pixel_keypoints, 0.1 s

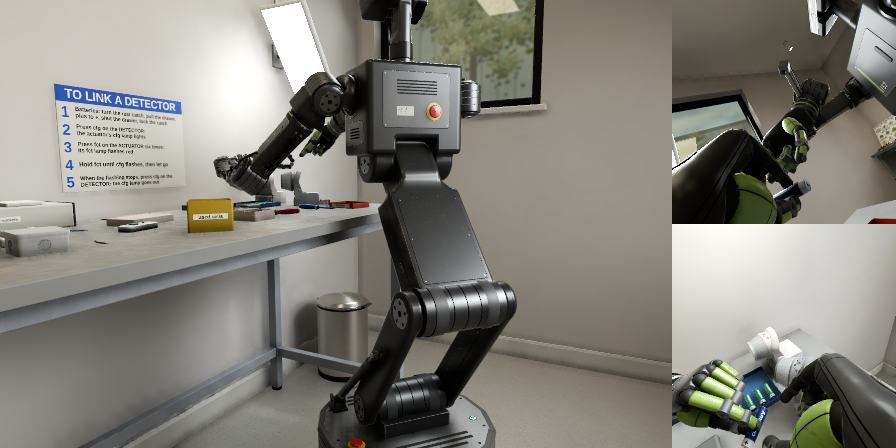R -115 -247 1644, -69 73 -4, -17 -11 98, 23, tips 15 21 124, 15 73 125, 6 43 75, -10 40 67, -22 39 59. L -162 -212 1635, 90 40 20, -41 91 3, 1, tips 16 -36 124, 16 -59 125, 7 -45 63, -10 -42 56, -22 -42 51. Base. Camera 988, -1 -99 -12

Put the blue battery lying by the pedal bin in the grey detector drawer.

R488358498465394498464394498t500500500i500500500m500500500r500500500l500500500 L421386500452410500454406500t501484494i502516494m500500500r500500500l501501500 B500500500
